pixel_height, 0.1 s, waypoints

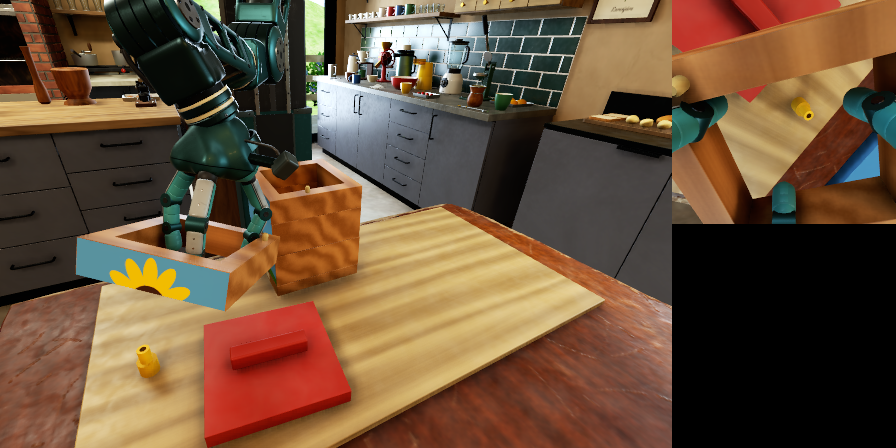R -152 225 340, -16 95 -28, -78 -29 -55, 88, tips 0 -50 154, 46 27 156, -46 27 156. Base. Camera 400, 1 48 88, 100 -3 0

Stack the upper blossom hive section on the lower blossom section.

R213232197499518494560t500454488i547527479m451528479 B501500500
